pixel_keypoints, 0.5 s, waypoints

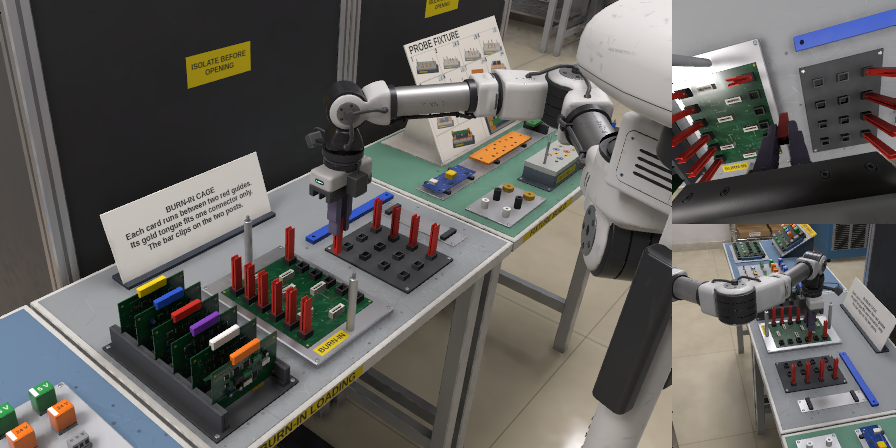R 5 2 1205, -5 86 51, 65 -36 66, 14. Base. Camera 737, 5 -85 -52

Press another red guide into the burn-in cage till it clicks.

R468419497463514501471507493
